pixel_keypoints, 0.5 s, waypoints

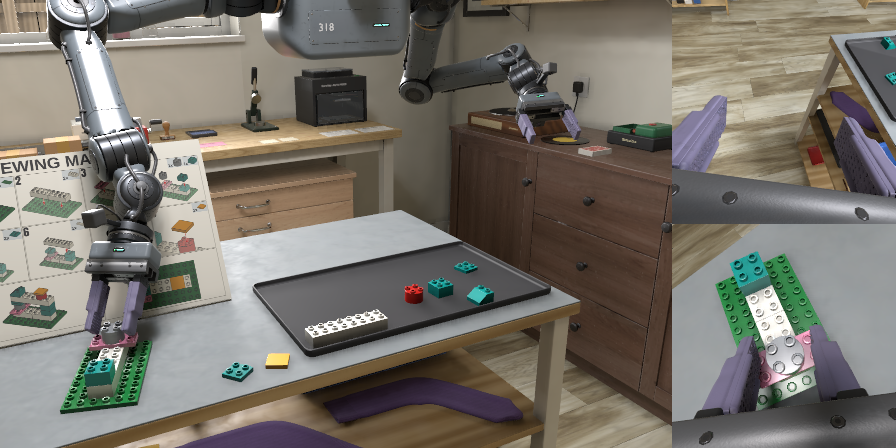R -327 147 892, -5 91 -42, -99 -1 11, 44. L 497 -205 1401, 11 76 -64, -99 10 -5, 94. Base. Camera 471, -3 -95 -32

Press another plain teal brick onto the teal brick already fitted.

R292508491297621491255620490 L698316500 B500500500
